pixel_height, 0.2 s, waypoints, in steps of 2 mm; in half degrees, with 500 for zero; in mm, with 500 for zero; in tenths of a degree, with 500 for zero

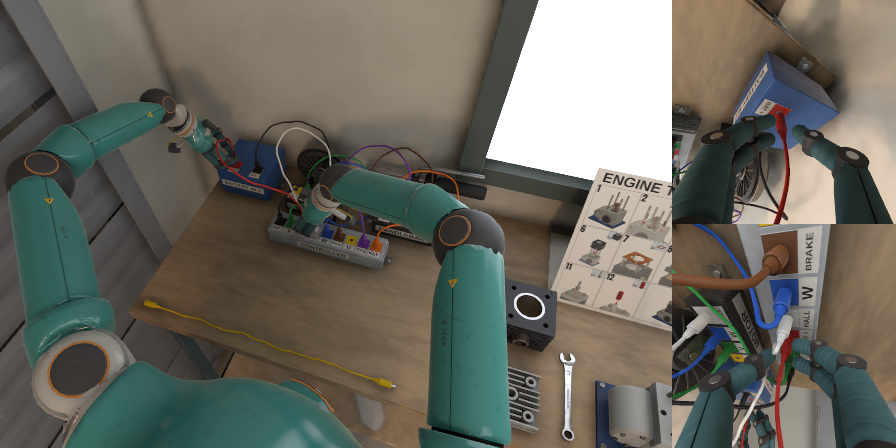R -86 804 643, -34 87 35, -38 21 -90, 17, tips 0 -18 145, 12 17 147, -12 17 146. L -283 766 823, 41 86 30, -25 -21 94, 17, tips 0 17 146, 12 -17 147, -12 -17 146. Base. Camera 1685, -2 79 61, 100 2 0

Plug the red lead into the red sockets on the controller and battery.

R305217441500500500498t500503500i500498500m500498500 L229153459500500500498t500497500i500503500m500502500 B500500500
